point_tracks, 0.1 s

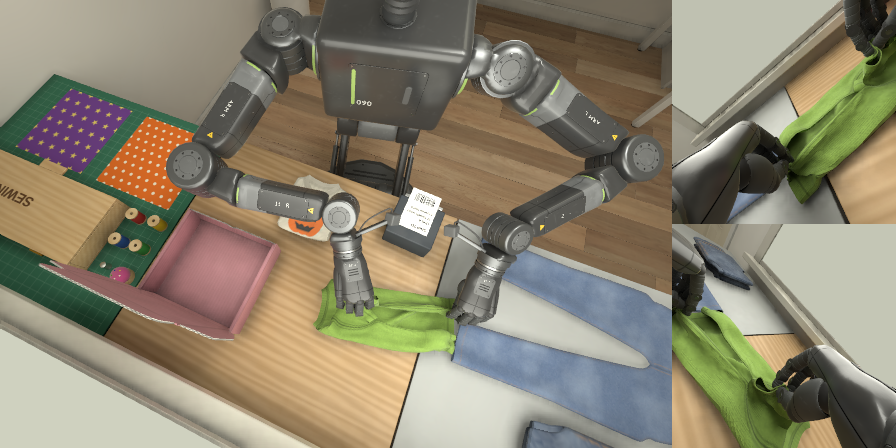R 56 172 689, 6 59 80, 19 78 -59, 0, tips 16 49 120, 25 56 125, 3 55 124, -13 51 122, -28 53 109. L 277 203 715, -8 58 81, 36 -74 56, 0, tips 15 -55 118, 22 -58 127, 4 -47 122, -13 -48 122, -27 -50 110. Base. Camera 779, -1 -37 -93
0: (360.3, 274.7, 0.593)
1: (358.6, 294.7, 0.695)
2: (360.7, 302.9, 0.683)
3: (0.016, 0.049, 0.120)
4: (0.025, 0.056, 0.125)
5: (0.003, 0.055, 0.124)
6: (-0.013, 0.051, 0.122)
7: (-0.028, 0.053, 0.109)
10: (476.3, 289.1, 0.617)
11: (453.3, 305.6, 0.720)
12: (452.1, 313.3, 0.709)
13: (0.015, -0.055, 0.118)
14: (0.022, -0.058, 0.127)
15: (0.004, -0.047, 0.122)
16: (-0.013, -0.048, 0.122)
17: (-0.027, -0.050, 0.110)
base: (0.000, 0.000, 0.000)

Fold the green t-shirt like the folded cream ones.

0: (363.2, 266.8, 0.579)
1: (360.6, 285.6, 0.685)
2: (362.8, 294.0, 0.674)
3: (0.019, 0.070, 0.107)
4: (0.020, 0.039, 0.117)
5: (0.004, 0.047, 0.120)
6: (-0.013, 0.052, 0.122)
7: (-0.028, 0.054, 0.109)
10: (477.1, 286.2, 0.613)
11: (454.3, 301.5, 0.718)
12: (453.1, 309.3, 0.707)
13: (0.019, -0.073, 0.108)
14: (0.020, -0.033, 0.116)
15: (0.004, -0.044, 0.121)
16: (-0.013, -0.049, 0.122)
